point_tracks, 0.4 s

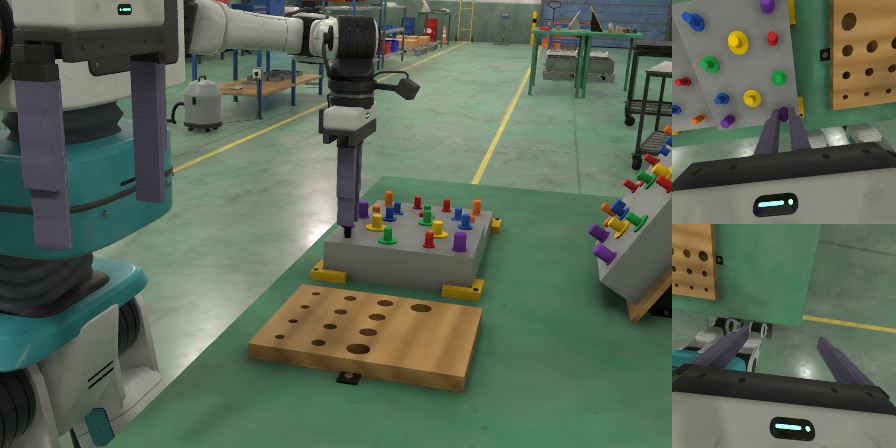R -181 -13 608, -3 96 29, -27 27 -92, 128. L 18 -13 1154, -3 96 29, -27 27 -92, 16. Base. Camera 413, 3 -96 -29
0: (96.8, 51.2, 0.573)
1: (152.1, 185.2, 0.676)
2: (48.1, 232.7, 0.540)
10: (349.6, 135.0, 1.119)
11: (343.8, 217.4, 1.137)
12: (350.1, 211.2, 1.170)
base: (0.000, 0.000, 0.000)

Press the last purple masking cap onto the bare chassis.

0: (97.0, 51.2, 0.574)
1: (152.2, 185.2, 0.677)
2: (48.2, 232.7, 0.540)
10: (348.8, 153.0, 1.127)
11: (343.3, 234.5, 1.145)
12: (349.4, 228.0, 1.178)
